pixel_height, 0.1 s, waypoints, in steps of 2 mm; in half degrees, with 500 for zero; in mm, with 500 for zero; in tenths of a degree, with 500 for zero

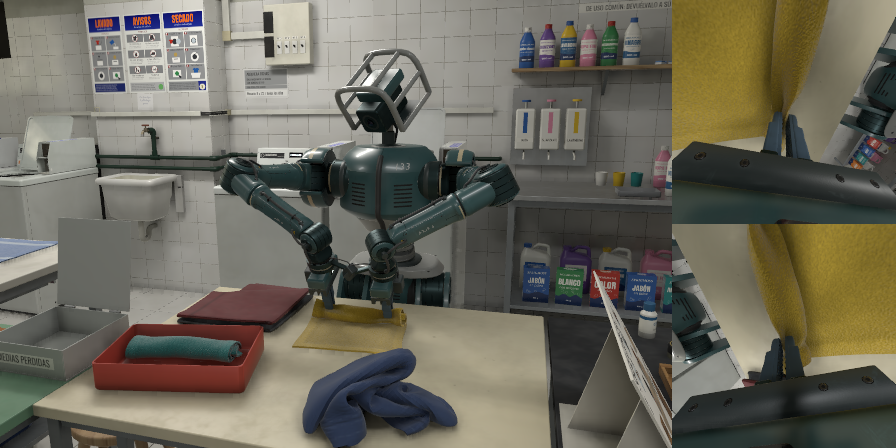R -26 528 1444, 13 92 37, -30 39 -87, 6. L 122 536 1398, 12 92 38, 27 -40 88, 7. Base. Camera 1397, 0 22 98, 100 2 0

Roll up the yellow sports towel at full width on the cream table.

R326305435521500493501 L386313430521500493497 B500499500
